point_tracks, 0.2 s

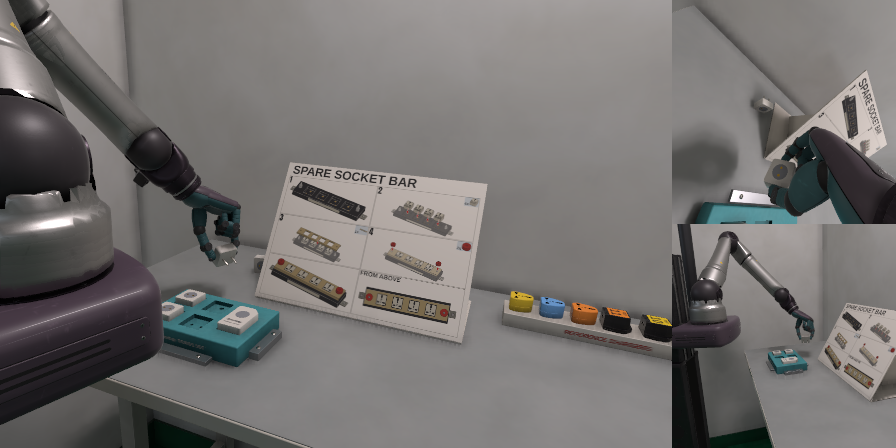R -223 53 876, 19 98 6, 65 -17 74, 21, tips 16 22 124, 14 71 125, 7 45 63, -11 43 56, -22 42 51. Base. Camera 412, 5 -96 -28
0: (209.2, 190.0, 0.869)
1: (212.9, 252.3, 0.861)
2: (230.3, 247.8, 0.891)
3: (0.016, 0.022, 0.124)
4: (0.014, 0.071, 0.125)
5: (0.007, 0.045, 0.063)
6: (-0.011, 0.043, 0.056)
7: (-0.022, 0.042, 0.051)
base: (0.000, 0.000, 0.000)

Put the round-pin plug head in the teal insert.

0: (208.4, 191.9, 0.834)
1: (213.8, 255.5, 0.846)
2: (222.8, 251.7, 0.868)
3: (0.017, 0.044, 0.118)
4: (0.018, 0.050, 0.119)
5: (0.007, 0.044, 0.064)
7: (-0.021, 0.041, 0.052)
